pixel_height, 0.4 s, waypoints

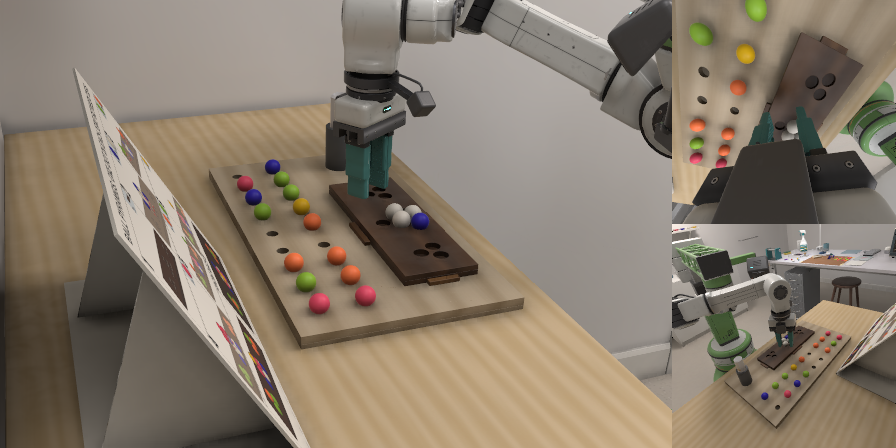R 49 459 1061, 0 100 0, 61 0 79, 35. Camera 532, 1 44 90, 100 -1 0

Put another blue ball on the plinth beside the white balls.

R313173076500450500500
